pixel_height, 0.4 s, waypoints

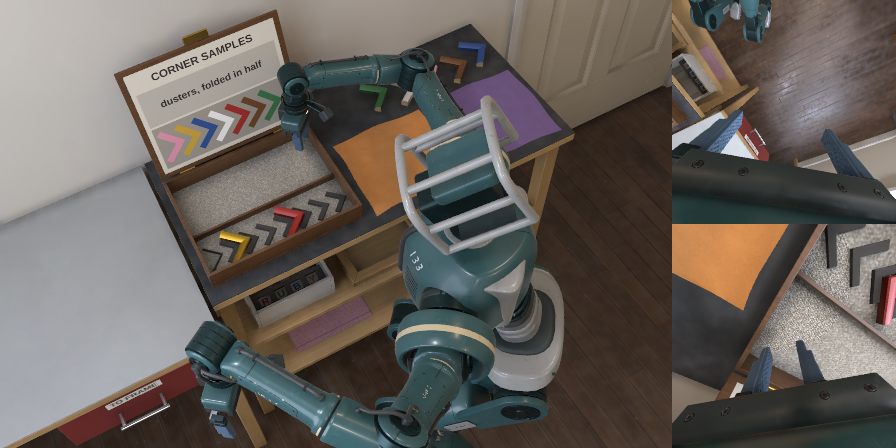R -197 1436 1237, -2 100 -1, -29 -2 -96, 34. L -262 1215 475, 0 100 0, -19 0 -98, 110. Base. Camera 1521, -6 83 56, 100 8 0

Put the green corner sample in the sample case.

R337102079501499500500 L237397306
